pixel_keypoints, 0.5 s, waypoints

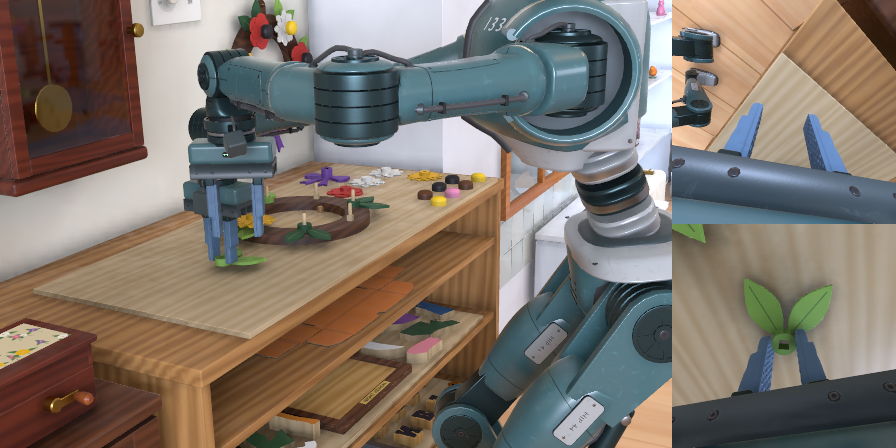R -185 49 1478, 4 96 28, 84 12 -52, 25. L -134 4 1236, 4 96 28, -100 2 7, 46. Base. Camera 492, -4 -96 -28

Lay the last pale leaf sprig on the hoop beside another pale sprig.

R402375537401478531411480541 L395374500378503500425501500 B500500500
